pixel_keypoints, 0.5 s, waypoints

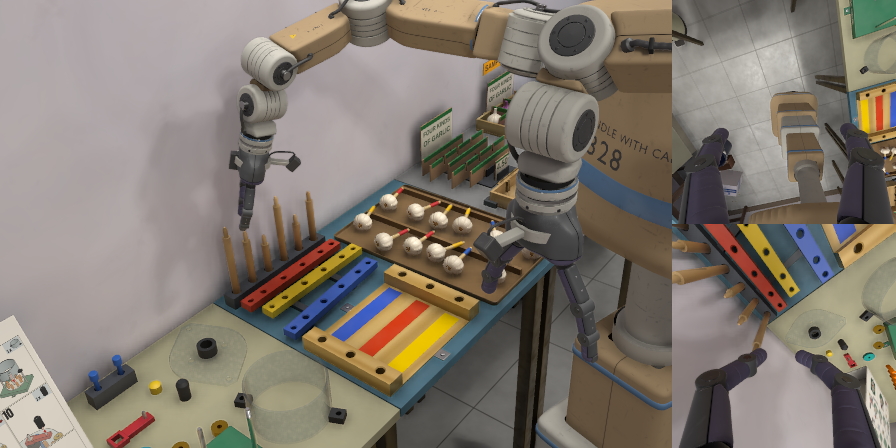R -174 -13 1442, -20 84 51, 14 54 -83, 32, tips 0 -28 146, 0 21 147. L 223 100 852, 8 84 54, -56 -41 72, 126, tips 0 75 146, 0 -74 147. Base. Camera 994, -8 -84 -54

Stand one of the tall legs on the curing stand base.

R402429550390499542389514552t500508500i500498500 L706498499 B500500500
